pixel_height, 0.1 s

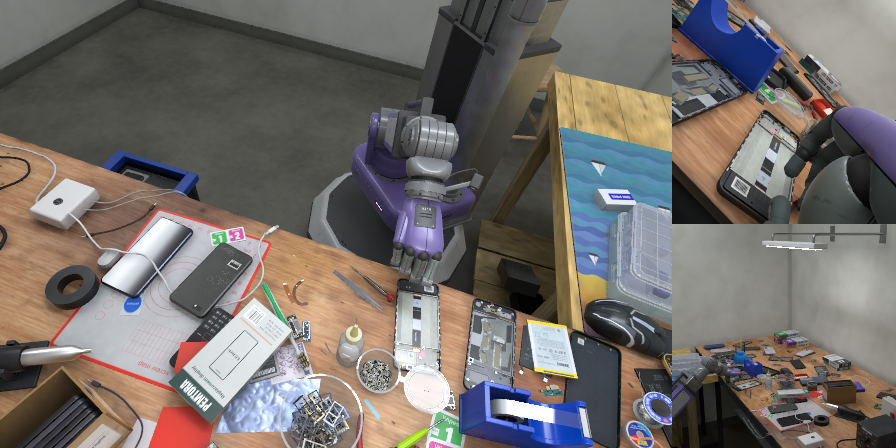R 183 570 350, -4 96 -27, -13 -27 -95, 5, tips 18 31 104, 18 65 105, 7 36 87, -8 31 78, -18 32 70. Camera 601, 6 78 63, 100 -8 0

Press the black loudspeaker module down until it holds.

R416277031500500500500t502501500i500501501m499501501r500500499l500500500
